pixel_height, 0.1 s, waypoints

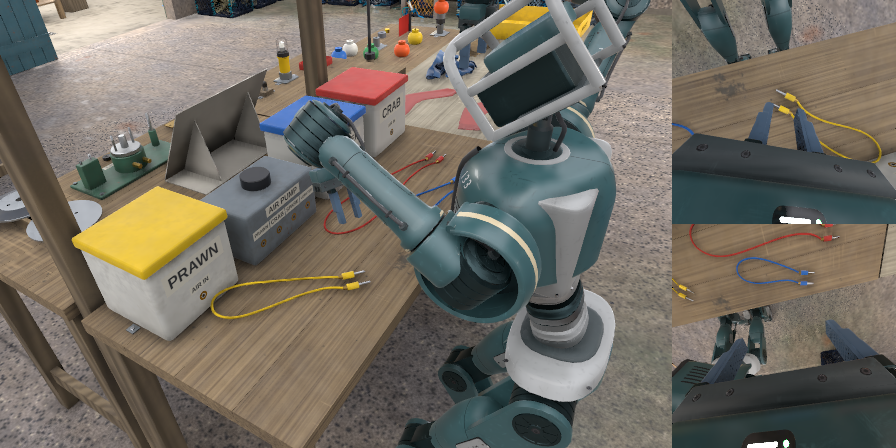R 303 392 1206, 0 100 0, 53 0 85, 110. L -14 636 914, 22 91 -36, -87 1 -50, 30. Base. Camera 816, -4 58 81, 100 7 0

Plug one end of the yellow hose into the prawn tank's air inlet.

R472054424 L350226153499461501500 B500500500
